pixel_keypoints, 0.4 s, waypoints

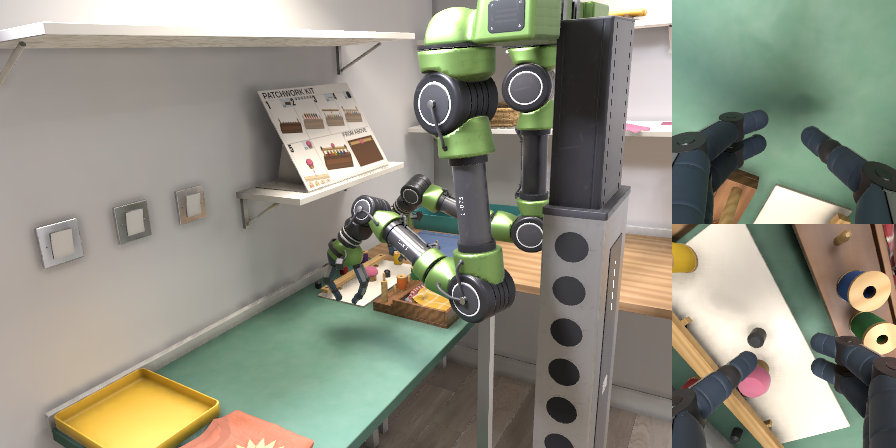R 196 92 1713, -1 95 32, 53 28 -80, 43, tips 0 -31 145, 12 30 146, -12 30 146. L 29 183 1376, 5 96 28, -96 -3 28, 27, tips 0 23 146, 12 -21 147, -12 -22 147. Base. Camera 670, -6 -96 -28

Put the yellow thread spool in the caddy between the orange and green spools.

R564481576557526574563536578t500500500i500500500m500500500 L508539500500604501520606499t500500500i500500500m500500500 B500500500
